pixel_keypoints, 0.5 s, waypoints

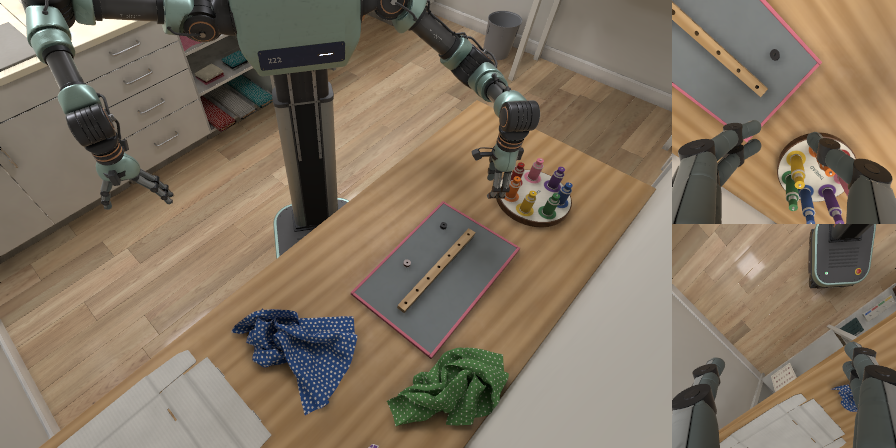R -488 -59 1052, 3 60 80, 99 -15 7, 126, tips 0 -75 146, 12 74 147, -12 74 147. L 432 -107 1174, 3 61 79, 6 -79 61, 50, tips 0 34 145, 12 -33 146, -12 -33 147. Base. Camera 1056, -3 -61 -80

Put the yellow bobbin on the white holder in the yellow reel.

R281411500272469500332457500 L665392499651425501656457497t500500500i500500500m500500500
